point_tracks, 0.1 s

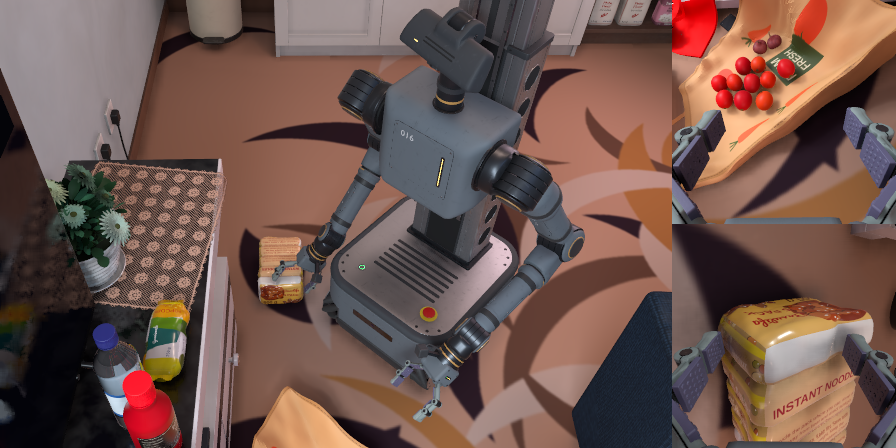R -143 187 2015, -58 67 47, -80 -36 -47, 106. L 162 423 1559, -68 72 13, -37 -49 79, 106. Camera 1682, 3 -68 -74
0: (310.4, 258.8, 1.959)
1: (305.5, 290.5, 2.044)
2: (271.1, 277.4, 1.985)
10: (438.6, 365.9, 1.543)
11: (391.5, 382.6, 1.609)
12: (415.5, 420.2, 1.510)

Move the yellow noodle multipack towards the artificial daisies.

0: (313.4, 244.3, 1.955)
1: (308.0, 274.6, 2.047)
2: (273.8, 260.8, 1.988)
10: (438.7, 365.9, 1.543)
11: (391.5, 382.6, 1.609)
12: (415.6, 420.1, 1.510)
